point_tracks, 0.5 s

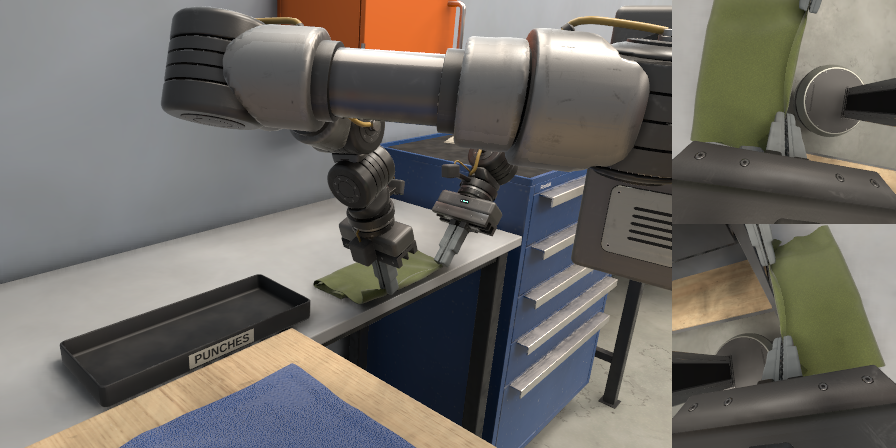R 193 61 995, -48 86 -18, -71 -25 66, 2. L 84 96 889, 24 79 57, 71 26 -65, 2. Base. Camera 1267, 3 -94 -33
0: (471.6, 200.2, 1.016)
1: (447.7, 259.1, 0.987)
2: (437.5, 255.5, 1.002)
10: (372.8, 223.9, 0.821)
11: (392.9, 285.3, 0.882)
12: (382.3, 280.8, 0.896)
base: (0.000, 0.000, 0.000)

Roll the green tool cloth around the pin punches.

0: (471.4, 200.3, 1.016)
1: (461.3, 264.1, 0.969)
2: (424.5, 251.0, 1.021)
10: (372.5, 223.9, 0.822)
11: (409.0, 292.1, 0.861)
12: (367.2, 274.8, 0.917)
